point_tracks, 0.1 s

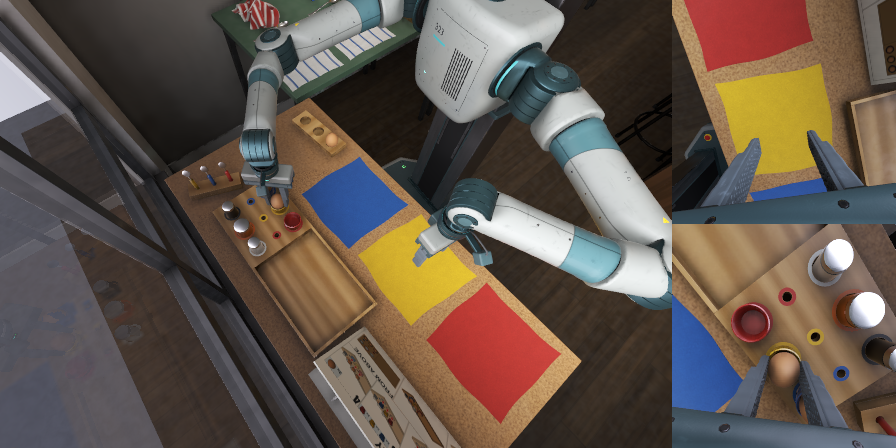R -179 -71 946, 0 42 91, -99 -10 5, 43. L 234 73 766, 0 42 91, -85 48 -22, 66. Base. Camera 892, -1 -42 -91
0: (269.0, 178.3, 0.837)
1: (286.6, 200.9, 0.944)
2: (266.5, 199.0, 0.947)
10: (444.4, 233.8, 0.657)
11: (415.1, 261.2, 0.757)
12: (442.3, 243.9, 0.776)
base: (0.000, 0.000, 0.000)

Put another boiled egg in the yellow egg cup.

0: (269.1, 178.5, 0.837)
1: (289.6, 201.4, 0.944)
2: (263.7, 198.9, 0.947)
10: (444.3, 233.9, 0.657)
11: (415.0, 261.3, 0.757)
12: (442.3, 244.0, 0.776)
